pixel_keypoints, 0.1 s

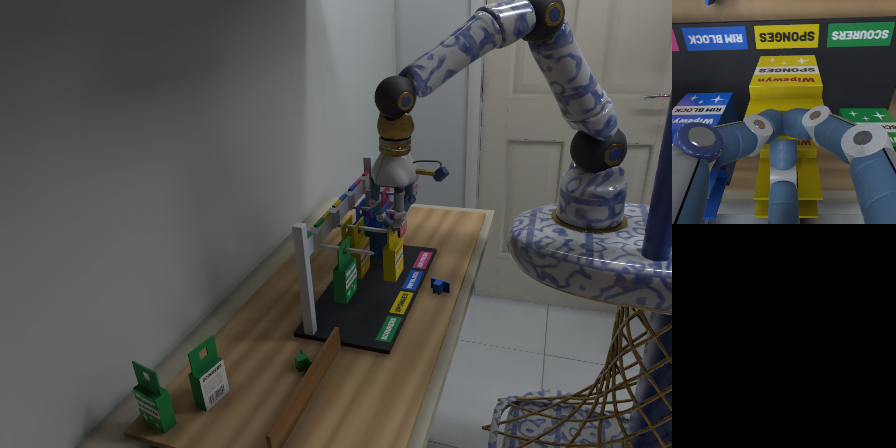R 116 -3 1078, 4 89 46, -80 30 -52, 1, tips 0 -7 146, 7 3 146, -9 5 147. Base. Camera 673, -7 -90 -42

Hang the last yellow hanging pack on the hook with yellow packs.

R544411508546493507541497510t501506497i490495494m512492492 B500500500
